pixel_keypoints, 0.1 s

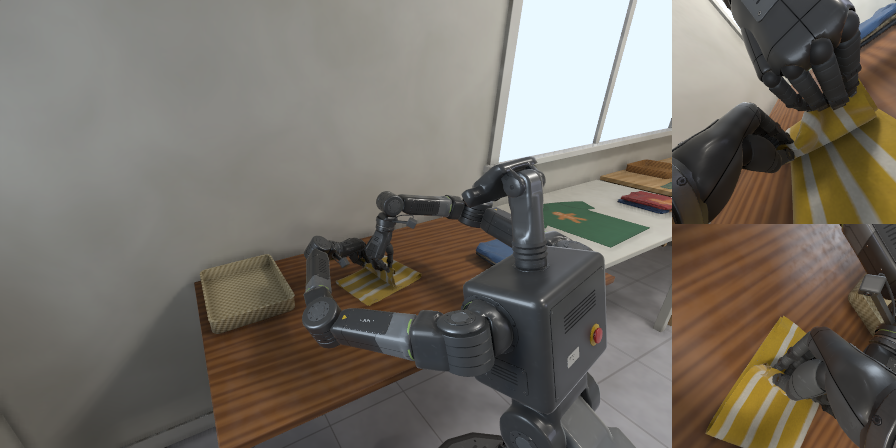R 172 146 1148, 35 72 59, -71 62 -33, 0, tips 16 37 124, 22 52 126, 2 49 125, -12 45 121, -28 49 109. L 104 137 1238, 44 63 64, -67 71 -24, 0, tips 14 -38 125, 22 -53 127, 3 -51 127, -13 -47 121, -28 -49 110. Base. Camera 701, -5 -91 -41

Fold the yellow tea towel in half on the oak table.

R536535497549567498545573499t505542476i496472485m503487492r501497498l500500500 L511532499524564499527557499t507453472i496529485m503517491r500500500l500500500 B500500500
